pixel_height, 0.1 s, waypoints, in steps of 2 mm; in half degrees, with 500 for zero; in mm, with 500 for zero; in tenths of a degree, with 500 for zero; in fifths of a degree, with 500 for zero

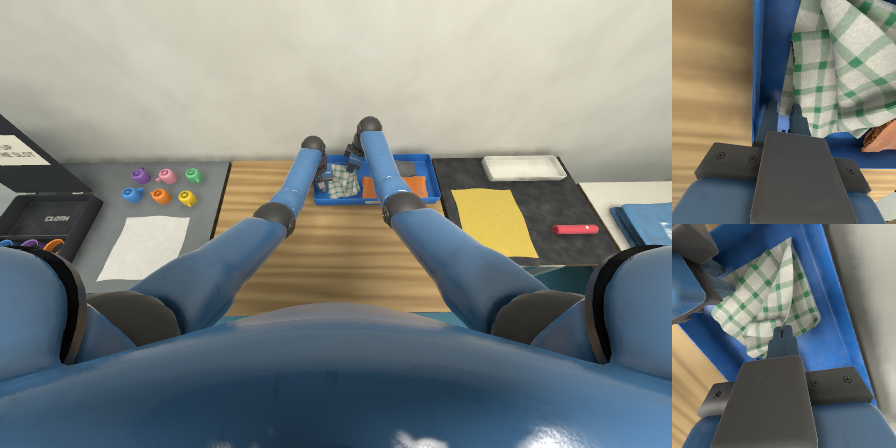R 58 707 612, -21 97 13, 27 -7 96, 2. L -52 763 557, 10 100 0, 100 -10 0, 20. Base. Head 0 63. Camera 1563, 0 89 45, 100 0 0

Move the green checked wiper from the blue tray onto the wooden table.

R350167428500501500499 L324188398500501501482 B500500500 E499499
